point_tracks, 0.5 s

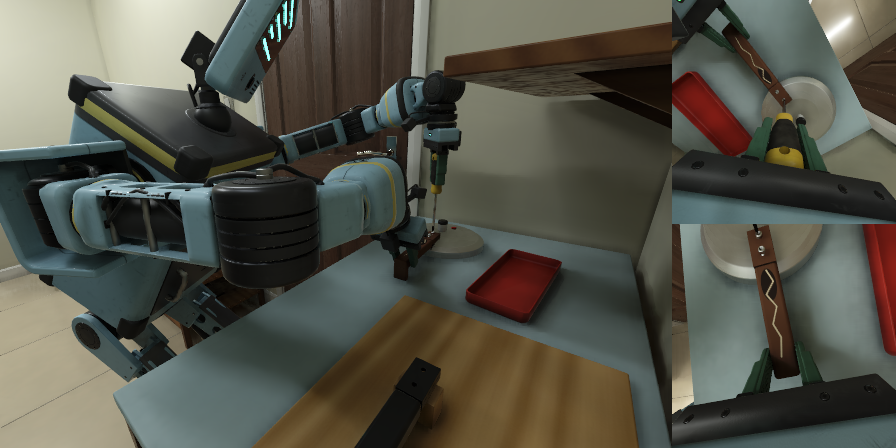R 157 79 683, 32 70 64, 79 18 -59, 32. L 253 -114 751, 4 94 34, -2 -34 94, 33. Base. Camera 349, -3 -94 -33
0: (393.8, 220.5, 0.606)
1: (394.0, 255.0, 0.698)
2: (414.9, 260.6, 0.667)
10: (439.7, 127.3, 0.710)
11: (432.8, 175.5, 0.775)
12: (439.8, 179.7, 0.726)
base: (0.000, 0.000, 0.000)

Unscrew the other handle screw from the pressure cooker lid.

0: (393.9, 220.4, 0.606)
1: (400.2, 256.7, 0.688)
2: (408.3, 258.8, 0.676)
10: (439.3, 130.9, 0.713)
11: (437.1, 180.1, 0.760)
12: (434.6, 181.6, 0.745)
